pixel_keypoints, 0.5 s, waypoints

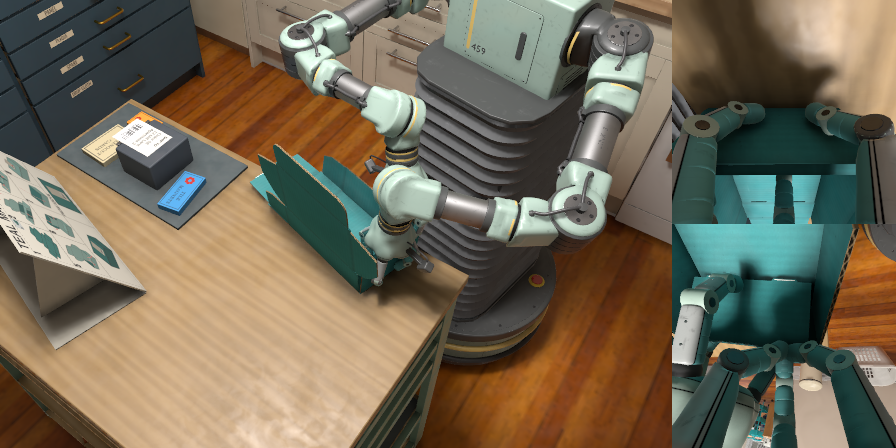R 136 15 1211, 10 86 50, 98 -17 10, 0, tips 0 -3 145, 3 8 143, -9 6 147. L 93 84 1225, -6 57 82, -33 76 -56, 52, tips 0 31 146, 26 -15 146, -35 -20 147. Base. Camera 1031, -1 -64 -77

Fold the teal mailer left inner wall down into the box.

R566433507562515508575513508t500501499i498481497m507496496 L554512500541583501550542498t500497500i499500500m502502499 B500500500
